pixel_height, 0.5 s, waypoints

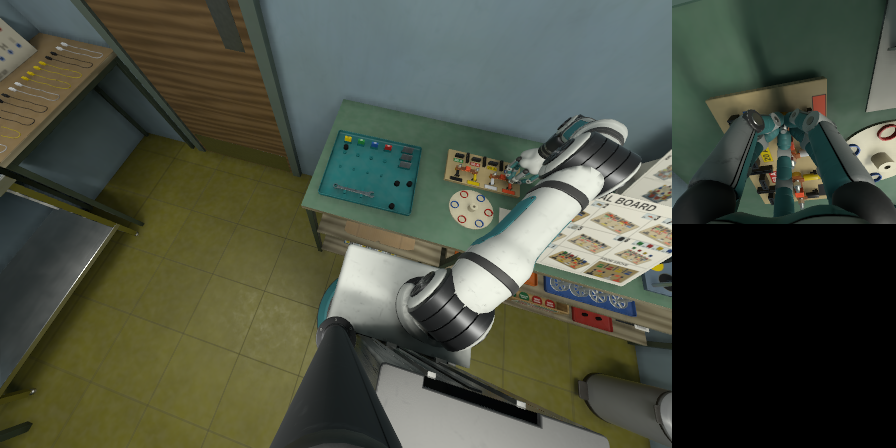R 714 772 498, 0 100 0, -99 0 -15, 11, tips 0 -13 148, 12 -4 147, 9 12 148, -7 11 147, -13 -4 148. Base. Camera 818, 0 93 36, 100 0 0

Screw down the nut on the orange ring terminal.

R513177045500530500489t500504498i497501498m496494496r502496497l506502497 B500500500
